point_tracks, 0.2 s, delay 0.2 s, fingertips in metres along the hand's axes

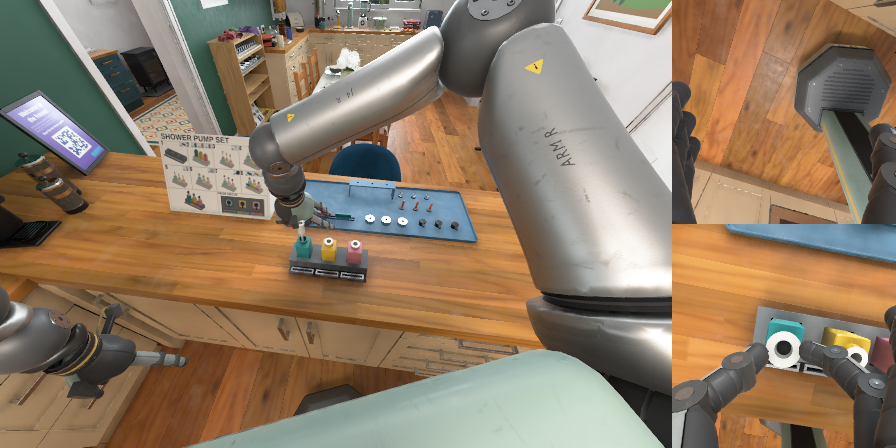R -101 -3 632, -2 38 92, 99 -11 6, 20, tips 0 -20 145, 23 78 145, 0 18 146, -23 87 141. L -405 304 465, 0 66 75, 98 -16 15, 126, tips 0 76 145, 23 -74 147, 0 -74 147, -23 -74 147. Base. Camera 1589, 0 -67 -75
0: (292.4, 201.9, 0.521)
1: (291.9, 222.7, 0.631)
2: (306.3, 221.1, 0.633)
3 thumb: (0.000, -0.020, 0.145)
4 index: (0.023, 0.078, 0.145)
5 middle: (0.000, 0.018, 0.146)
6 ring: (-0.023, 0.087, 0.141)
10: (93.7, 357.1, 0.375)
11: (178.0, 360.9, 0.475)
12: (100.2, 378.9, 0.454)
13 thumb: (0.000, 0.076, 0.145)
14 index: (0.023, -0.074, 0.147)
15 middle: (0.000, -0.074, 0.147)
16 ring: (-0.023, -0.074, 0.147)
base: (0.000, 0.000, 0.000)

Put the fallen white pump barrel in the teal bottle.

0: (290.7, 199.9, 0.527)
1: (294.8, 224.7, 0.632)
2: (303.9, 224.0, 0.632)
3 thumb: (0.000, -0.014, 0.142)
5 middle: (0.000, 0.009, 0.143)
6 ring: (-0.023, 0.089, 0.141)
10: (94.0, 356.9, 0.375)
11: (178.1, 360.8, 0.476)
12: (100.4, 378.7, 0.454)
